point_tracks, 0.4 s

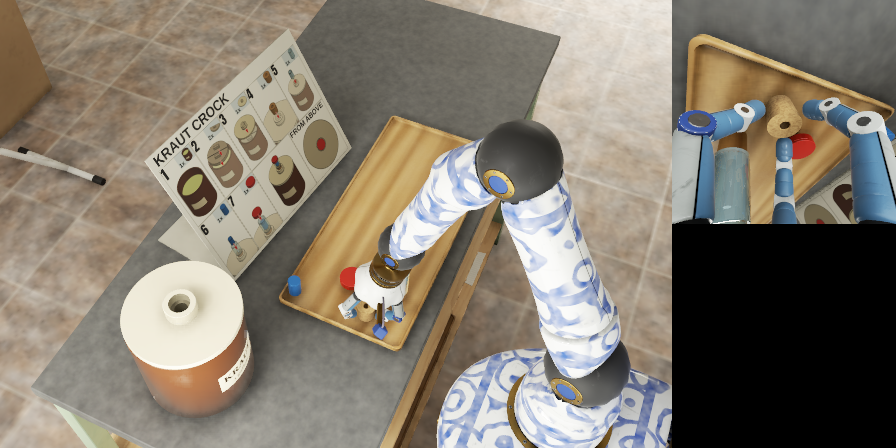R 56 150 1364, -18 46 87, -82 -55 13, 41, tips 0 -29 146, 25 14 147, -25 14 146. Base. Camera 2068, -2 -60 -80
0: (381.2, 279.0, 1.260)
1: (379.9, 314.7, 1.360)
2: (352.1, 295.6, 1.368)
3: (0.000, -0.029, 0.146)
4: (0.025, 0.014, 0.147)
5: (-0.025, 0.014, 0.146)
base: (0.000, 0.000, 0.000)

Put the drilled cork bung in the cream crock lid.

0: (381.3, 279.5, 1.262)
1: (377.1, 313.1, 1.363)
2: (355.0, 297.9, 1.369)
3: (0.000, -0.023, 0.146)
4: (0.019, 0.010, 0.147)
5: (-0.019, 0.010, 0.146)
